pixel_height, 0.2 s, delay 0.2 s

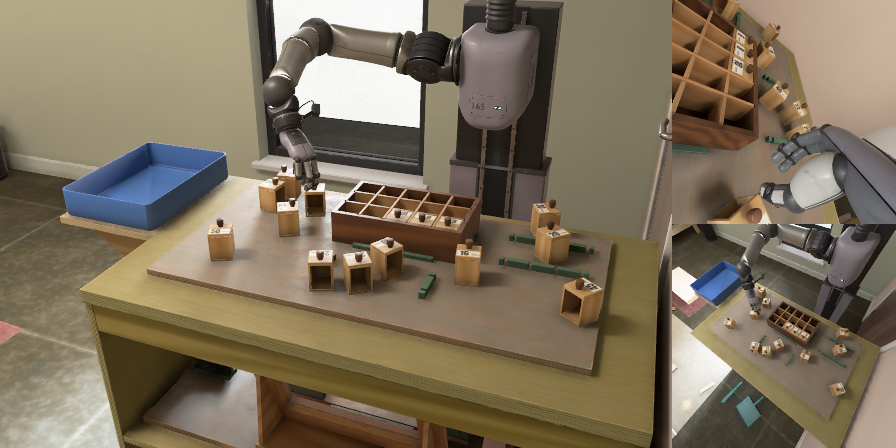R -80 584 1323, 0 100 1, 43 1 -90, 22, tips 12 22 105, 20 56 105, 5 56 105, -8 34 55. Base. Camera 721, -1 46 89, 100 3 0

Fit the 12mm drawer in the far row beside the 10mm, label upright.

R290186122500498500499t500500500i500500500m500500500r500500500 B500500500
